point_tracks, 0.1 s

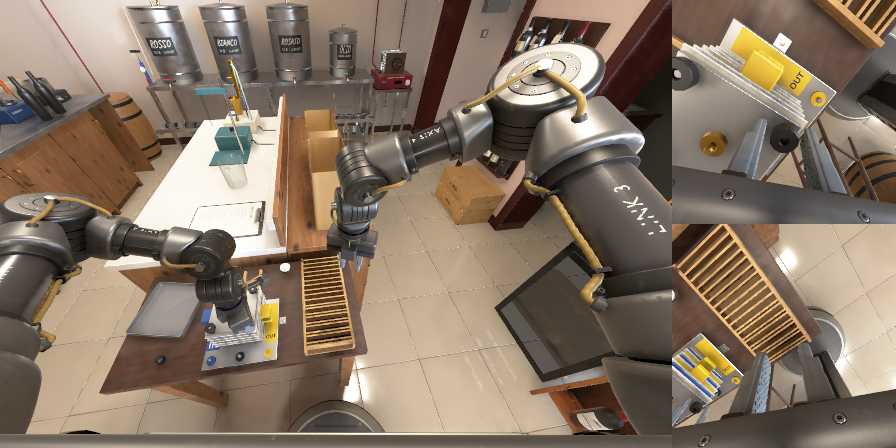R 37 105 587, 0 70 72, 97 19 -18, 30. L -248 275 631, 0 70 72, 49 63 -61, 36. Base. Head 0 46. Camera 1616, 0 -70 -72
0: (351.7, 232.6, 0.501)
1: (340.1, 261.0, 0.592)
2: (358.6, 265.2, 0.583)
10: (233.1, 301.6, 0.545)
11: (249.6, 329.8, 0.614)
12: (244.6, 311.9, 0.648)
base: (0.000, 0.000, 0.000)
head: (0.001, 0.800)

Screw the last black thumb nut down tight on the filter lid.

0: (351.7, 232.6, 0.501)
1: (340.1, 261.1, 0.592)
2: (358.6, 265.3, 0.583)
10: (233.2, 301.9, 0.545)
11: (249.5, 322.9, 0.627)
12: (244.7, 318.7, 0.635)
head: (0.000, 0.800)
